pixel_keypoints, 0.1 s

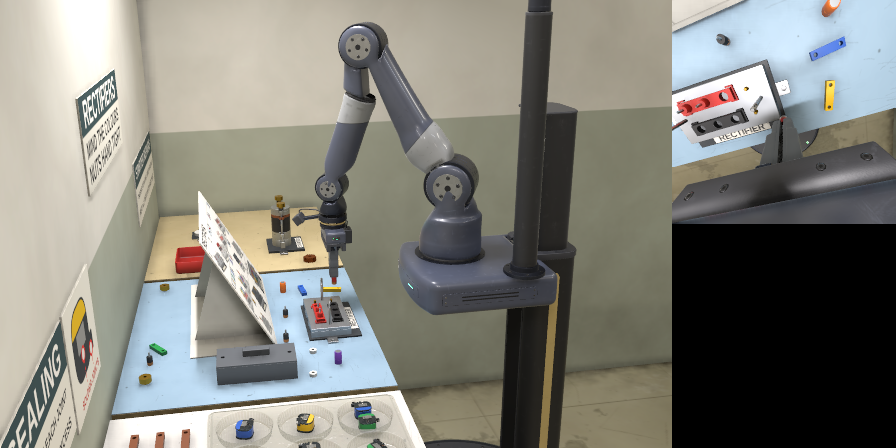R -6 119 1839, 2 95 32, -15 -31 94, 2. Base. Camera 771, -2 -95 -31

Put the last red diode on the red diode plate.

R494510476495581478495577474 B500500500
